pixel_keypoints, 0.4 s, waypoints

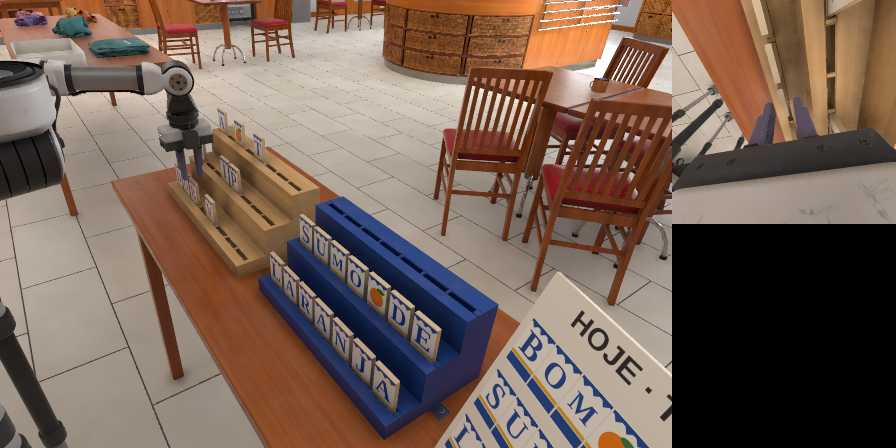R -346 -123 1104, -2 85 53, 82 -28 49, 26. Base. Camera 592, 2 -85 -52

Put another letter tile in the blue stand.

R352374517349447516367439516
